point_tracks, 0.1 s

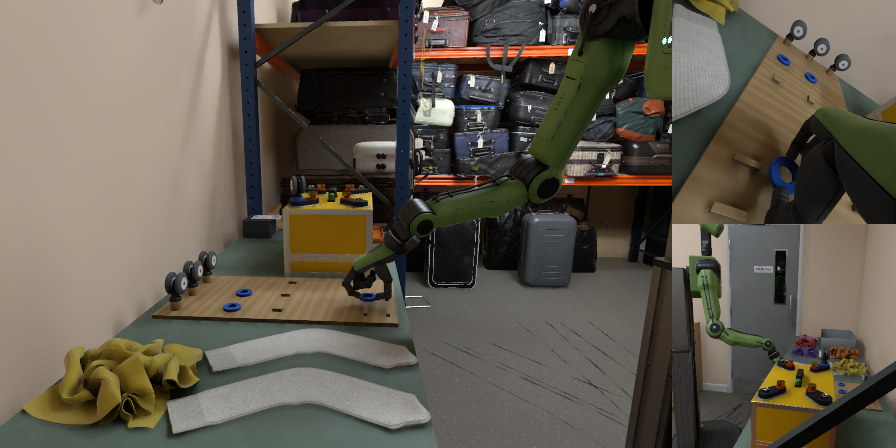R 73 175 953, 0 98 20, -97 -5 25, 20, tips 17 22 107, 17 70 108, 6 44 67, -10 41 59. Base. Camera 391, 0 -98 -20
0: (367.5, 248.7, 0.929)
1: (375.4, 300.0, 0.948)
2: (358.2, 298.3, 0.958)
3: (0.017, 0.022, 0.107)
4: (0.017, 0.070, 0.108)
5: (0.006, 0.044, 0.067)
6: (-0.010, 0.041, 0.059)
base: (0.000, 0.000, 0.000)

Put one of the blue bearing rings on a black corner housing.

0: (367.5, 239.7, 0.925)
1: (372.2, 291.1, 0.946)
2: (361.5, 290.0, 0.953)
3: (0.017, 0.028, 0.105)
4: (0.018, 0.064, 0.106)
5: (0.006, 0.044, 0.064)
6: (-0.010, 0.042, 0.057)
